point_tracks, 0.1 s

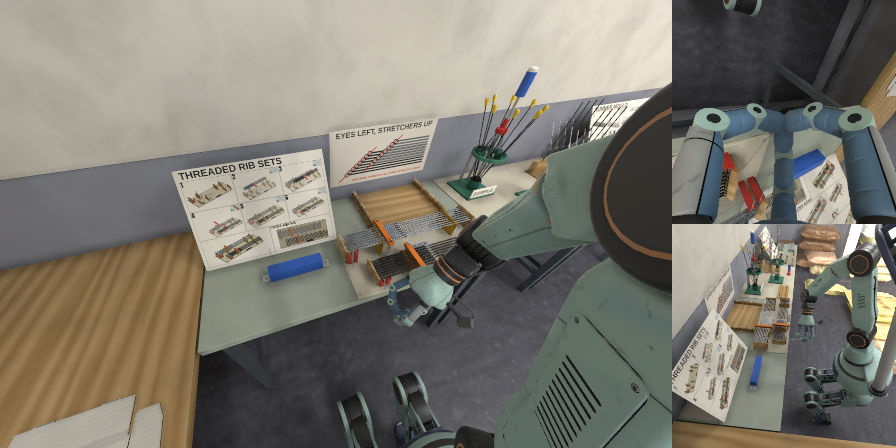R 141 213 526, -54 72 43, -83 -37 -42, 0, tips 0 -7 133, 7 4 134, -6 3 134. Base. Head -18 45. Camera 586, 0 -71 -71
0: (432.3, 282.5, 0.474)
1: (398.0, 314.5, 0.530)
2: (391.9, 312.8, 0.521)
3: (0.000, -0.007, 0.133)
4: (0.007, 0.004, 0.134)
5: (-0.006, 0.003, 0.134)
base: (0.000, 0.000, 0.000)
head: (-0.314, 0.785)

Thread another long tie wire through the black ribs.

0: (437.8, 294.0, 0.477)
1: (406.5, 320.4, 0.547)
2: (400.6, 321.0, 0.538)
3: (0.000, -0.004, 0.131)
4: (0.001, 0.001, 0.130)
5: (0.000, 0.001, 0.130)
head: (-0.313, 0.785)
